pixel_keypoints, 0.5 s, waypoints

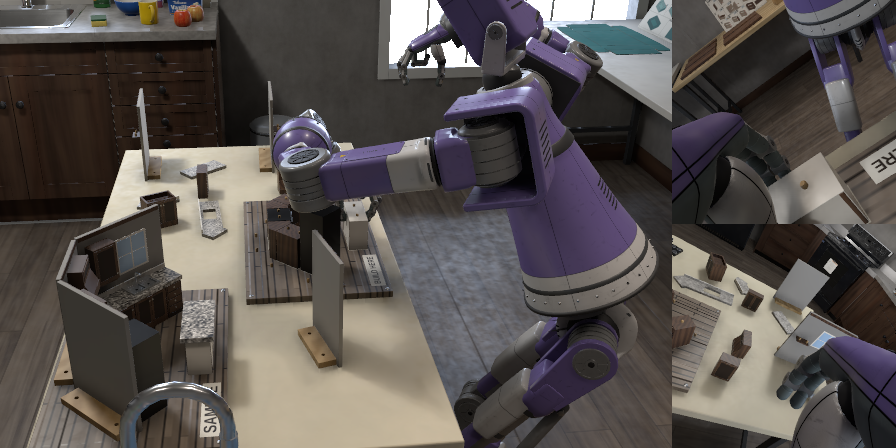R 211 -351 1937, -1 90 45, -98 -10 18, 63, tips 15 7 124, 23 86 125, 6 85 125, -10 40 66. L 44 -20 1745, 0 90 44, -99 6 -11, 37, tips 15 -20 125, 24 -72 125, 7 -72 125, -10 -44 55. Base. Camera 831, 1 -90 -44

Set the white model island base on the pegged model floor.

R587211500604286500567283500t500500500i500500500m500500500r500500500 L514381487496460487530457488t500511500i500487500m500488500r500502506 B500500500
